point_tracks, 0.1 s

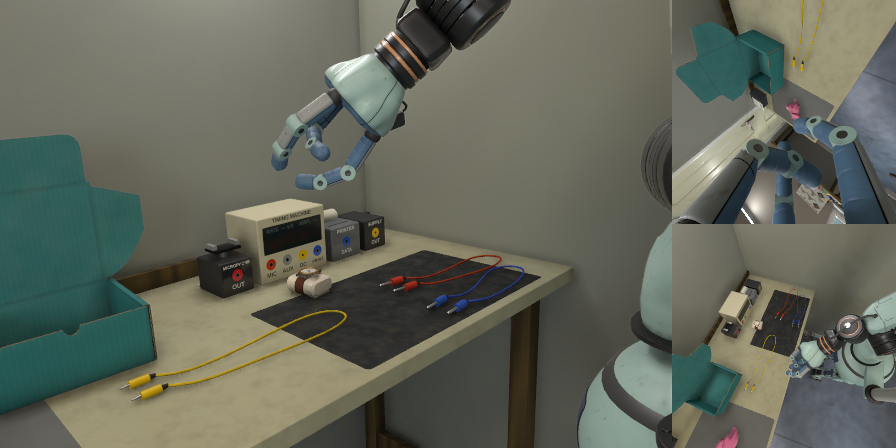R -49 -69 633, -72 65 23, 26 56 -79, 31, tips 0 28 103, 18 10 147, -18 10 147. Base. Camera 391, -5 -97 -24
0: (369.2, 89.1, 0.605)
1: (288.1, 152.7, 0.653)
2: (296.7, 173.6, 0.613)
3: (0.000, 0.028, 0.103)
4: (0.018, 0.010, 0.147)
5: (-0.018, 0.010, 0.147)
base: (0.000, 0.000, 0.000)

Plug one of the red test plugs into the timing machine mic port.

0: (369.6, 101.2, 0.654)
1: (292.6, 161.9, 0.692)
2: (306.1, 182.5, 0.656)
3: (0.000, 0.028, 0.102)
